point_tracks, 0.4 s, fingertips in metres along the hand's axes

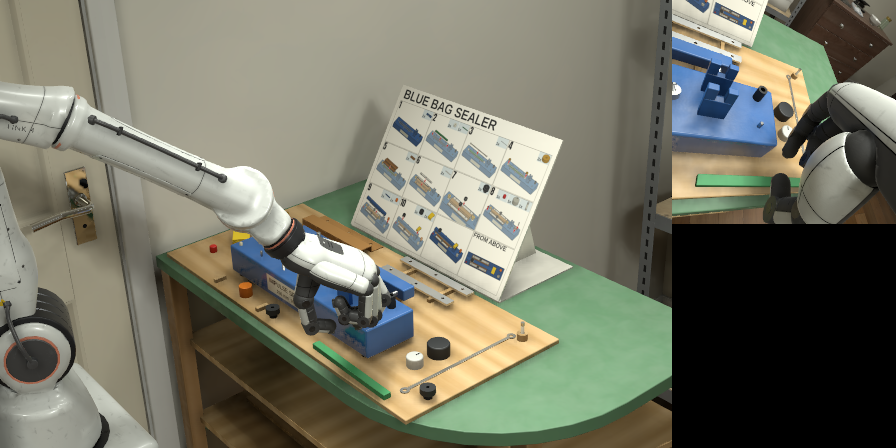R 14 169 1651, 7 89 44, 99 -13 11, 10, tips 24 44 155, 25 89 157, 9 62 105, -14 57 94, -30 55 85. Base. Camera 960, -5 -90 -44
0: (338.9, 263.9, 1.598)
1: (334.4, 332.9, 1.649)
2: (353.7, 330.1, 1.653)
3 thumb: (0.024, 0.044, 0.155)
4 index: (0.025, 0.089, 0.157)
5 middle: (0.009, 0.062, 0.105)
6 ring: (-0.014, 0.057, 0.094)
7 little: (-0.030, 0.055, 0.085)
base: (0.000, 0.000, 0.000)

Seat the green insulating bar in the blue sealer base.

0: (343.6, 267.1, 1.588)
1: (339.6, 337.1, 1.638)
2: (357.9, 332.4, 1.646)
6 ring: (-0.015, 0.057, 0.094)
7 little: (-0.029, 0.055, 0.085)
